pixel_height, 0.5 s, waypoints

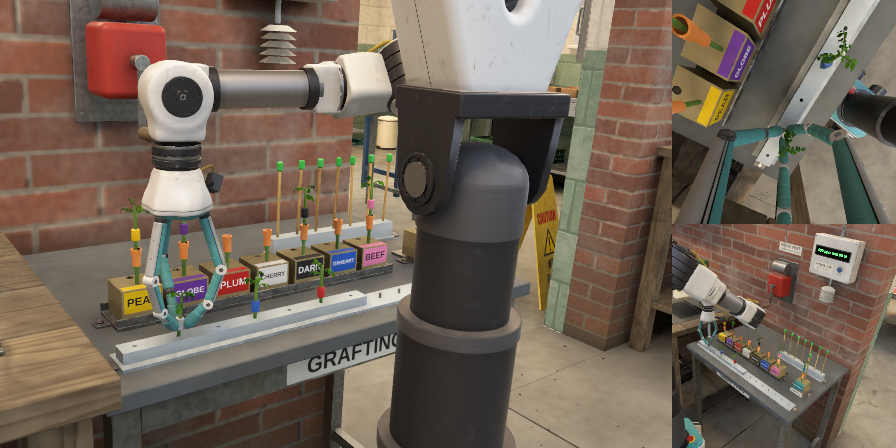R -187 356 784, 0 100 0, 60 0 -80, 7, tips 0 -8 199, 9 6 199, -9 5 199. Camera 401, 1 27 96, 100 -5 0

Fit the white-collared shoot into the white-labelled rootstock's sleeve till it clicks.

R188285087500500500493t500507497i490494496m510494496
